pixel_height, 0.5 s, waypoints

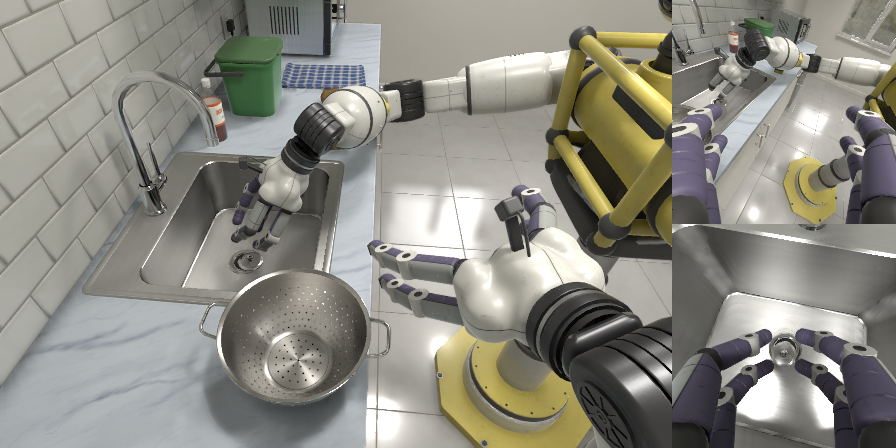R -219 721 756, -55 83 -7, -14 -1 99, 37, tips 29 -31 234, 29 32 235, -29 32 235, -29 -31 234. L 184 428 431, -15 43 89, 93 -24 27, 202, tips 29 117 235, 29 -117 234, -29 -117 234, -29 117 234. Camera 841, 1 68 74, 100 -1 0

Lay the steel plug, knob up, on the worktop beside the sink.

R240250049499500502501t500500500i500500500m500500500r500500500 L455239413500500500500
